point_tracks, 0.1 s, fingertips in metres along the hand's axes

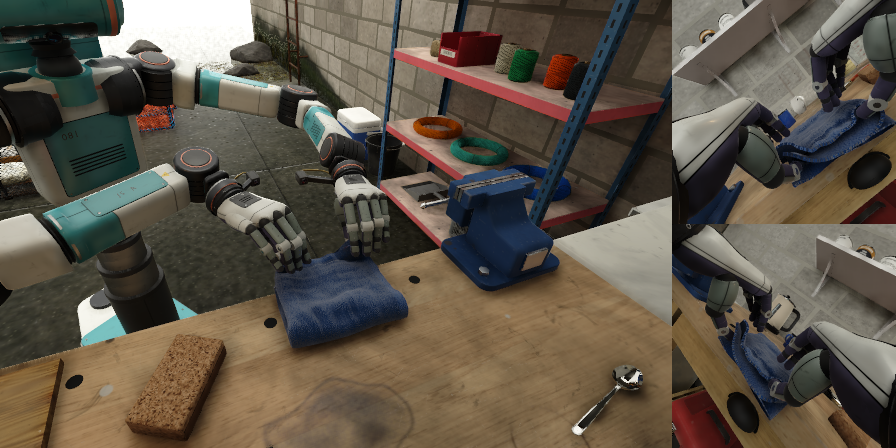R -66 57 554, 46 87 16, 64 -21 -74, 26, tips 16 26 122, 21 69 123, 4 66 123, -12 70 119, -28 72 107. L 32 41 575, 10 99 -10, -15 12 98, 41, tips 15 -17 122, 21 -72 123, 4 -74 123, -13 -73 119, -28 -80 107. Camera 566, 2 -81 -58
0: (254.8, 191.6, 0.535)
1: (285.1, 260.9, 0.571)
2: (301.3, 257.1, 0.537)
3 thumb: (0.016, 0.026, 0.122)
4 index: (0.021, 0.069, 0.123)
5 middle: (0.004, 0.066, 0.123)
6 ring: (-0.012, 0.070, 0.119)
7 little: (-0.028, 0.072, 0.107)
10: (347.0, 176.1, 0.587)
11: (351.2, 248.7, 0.604)
12: (358.7, 246.9, 0.545)
13 thumb: (0.015, -0.017, 0.122)
14 index: (0.021, -0.072, 0.123)
15 middle: (0.004, -0.074, 0.123)
16 ring: (-0.013, -0.073, 0.119)
17 little: (-0.028, -0.080, 0.107)

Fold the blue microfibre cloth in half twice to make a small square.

0: (253.6, 193.3, 0.536)
1: (284.5, 262.1, 0.570)
2: (297.7, 259.5, 0.543)
3 thumb: (0.015, 0.031, 0.122)
4 index: (0.021, 0.065, 0.123)
5 middle: (0.004, 0.060, 0.123)
6 ring: (-0.012, 0.066, 0.119)
7 little: (-0.028, 0.066, 0.107)
10: (345.6, 176.4, 0.589)
11: (350.1, 248.6, 0.604)
12: (356.6, 247.0, 0.550)
13 thumb: (0.015, -0.020, 0.122)
14 index: (0.021, -0.070, 0.123)
15 middle: (0.004, -0.069, 0.123)
16 ring: (-0.013, -0.068, 0.119)
17 little: (-0.028, -0.075, 0.108)
